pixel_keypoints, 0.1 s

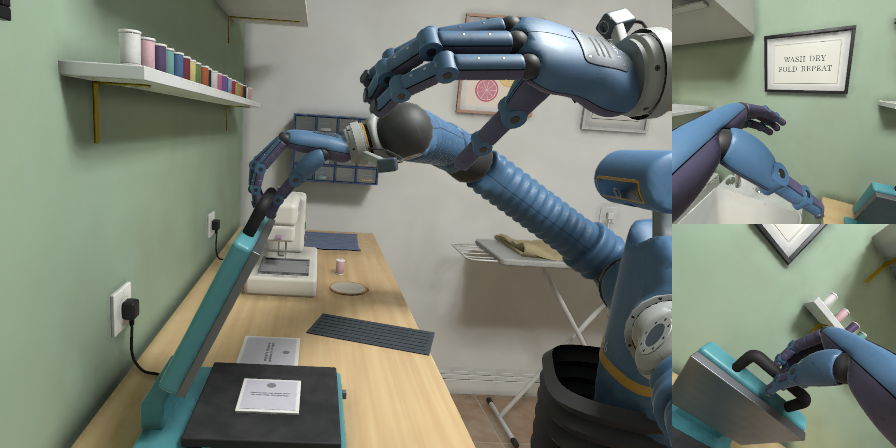R -106 -33 752, -62 77 14, -78 -60 -15, 10, tips 12 26 147, 24 52 144, 6 49 143, -10 56 139. L 78 -84 425, -75 39 53, 65 34 67, 116, tips 15 27 139, 23 -111 142, 6 -111 142, -11 -111 137. Camera 508, 6 -98 -20

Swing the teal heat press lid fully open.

R481359497439461497426445498t501505499i500504499m500503498r500504500 L729231501627404501543288501
